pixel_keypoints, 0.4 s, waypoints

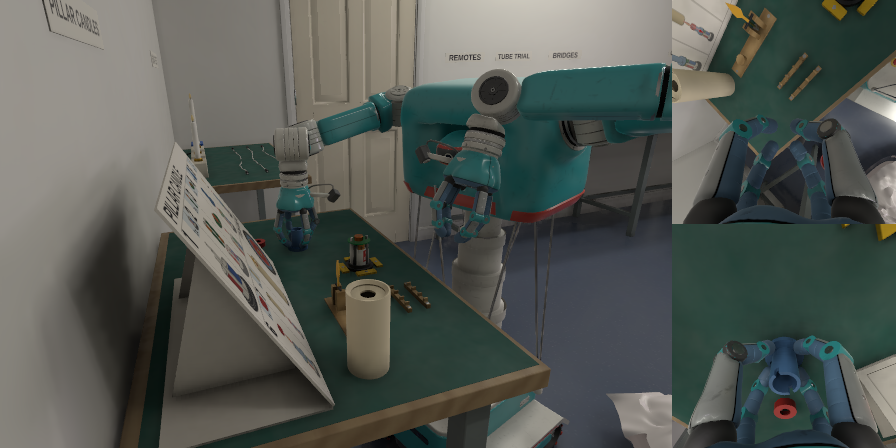R -86 35 927, 3 94 33, -85 20 -49, 32, tips 0 -22 123, 23 0 123, 0 23 123, -23 0 123. L 185 13 646, -28 95 13, -25 -20 95, 23, tips 0 19 123, 19 0 123, 0 -18 123, -19 0 123. Camera 366, -3 -94 -34

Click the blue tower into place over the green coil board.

R458445500469519497453524503t500503500i491500500m500494500r509500500 L640401500609507500623516500t500500499i500500500m500500500r500500500
